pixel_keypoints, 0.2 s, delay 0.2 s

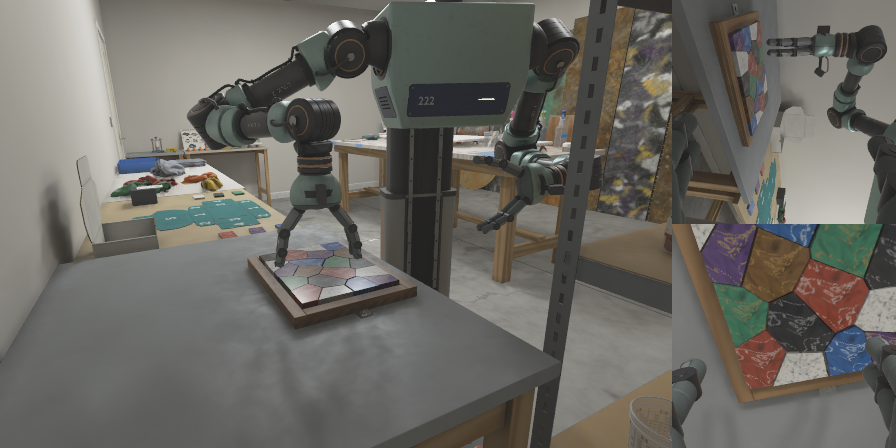R -32 54 691, 3 96 27, 96 -10 27, 124, tips 0 -70 146, 12 70 147, -12 70 147. L 313 -63 812, -97 21 -9, -18 -95 -25, 126, tips 0 75 145, 12 -74 147, -12 -74 147. Base. Camera 328, -3 -96 -27

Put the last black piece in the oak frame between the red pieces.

R470431457438526537512542380t500499500i500500500m500500500 L697438500642404500648503500 B500500500
